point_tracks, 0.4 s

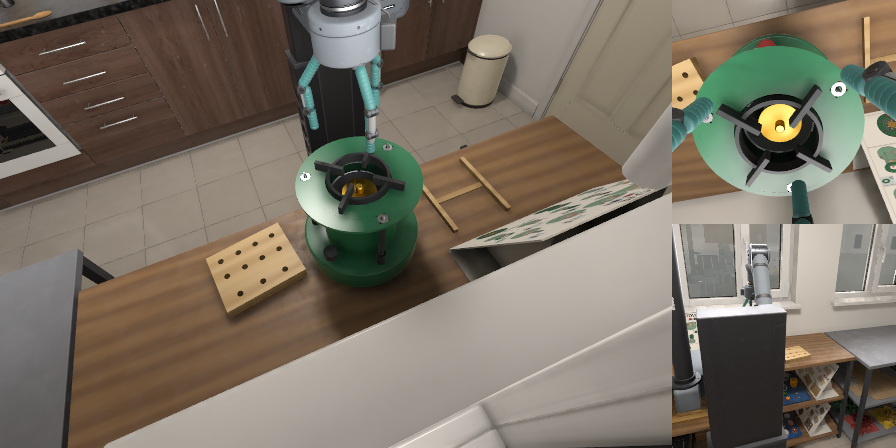R 31 -177 601, 11 58 80, 60 -68 41, 128. Base. Camera 687, -9 -57 -82
0: (347.0, 62.4, 0.505)
1: (327.4, 150.1, 0.571)
2: (374.5, 104.9, 0.632)
base: (0.000, 0.000, 0.000)

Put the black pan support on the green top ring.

0: (346.9, 55.0, 0.505)
1: (327.2, 143.2, 0.573)
2: (374.1, 97.9, 0.633)
